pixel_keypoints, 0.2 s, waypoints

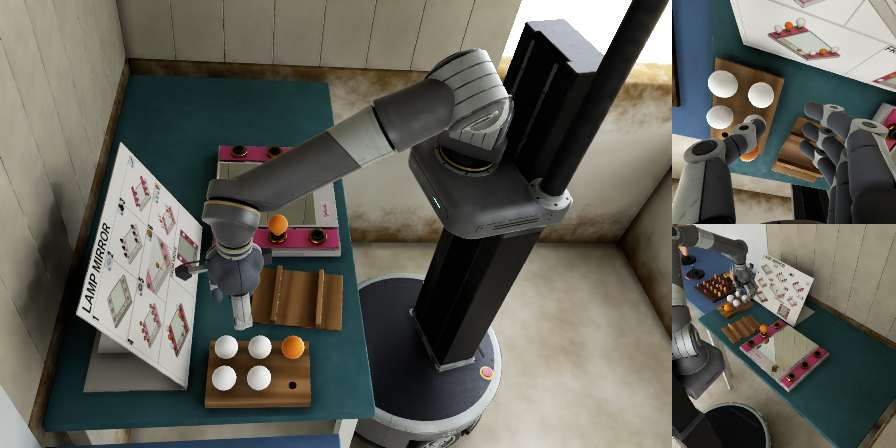R -191 157 1130, -11 67 74, -30 -73 62, 49, tips 0 -37 176, 30 35 178, 0 35 178, -30 35 178. Base. Camera 1923, 11 -67 -73

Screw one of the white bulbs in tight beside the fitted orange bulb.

R392586480403661486385626476t500500499i500500500m500500500r500499500 B500500500
